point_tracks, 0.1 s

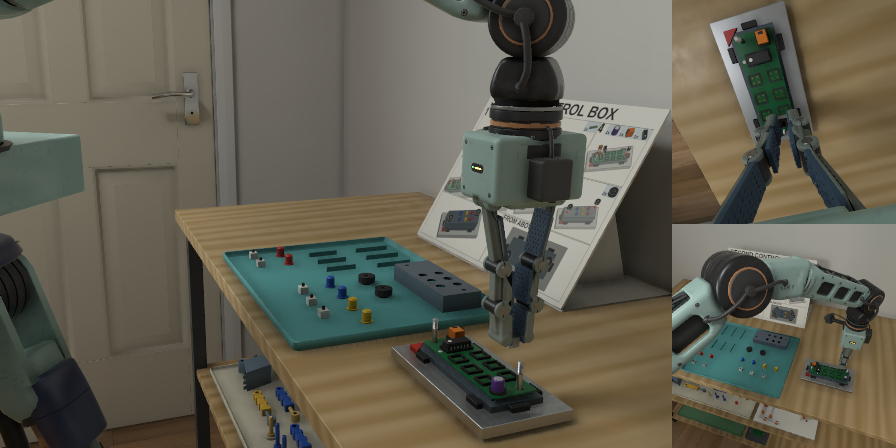R 170 94 676, 0 97 24, 93 -8 35, 11. Base. Camera 338, 0 -97 -24
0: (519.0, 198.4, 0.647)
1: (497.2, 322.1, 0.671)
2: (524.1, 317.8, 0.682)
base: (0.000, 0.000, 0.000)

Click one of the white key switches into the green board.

0: (518.6, 205.8, 0.649)
1: (501.5, 328.1, 0.674)
2: (519.0, 325.3, 0.681)
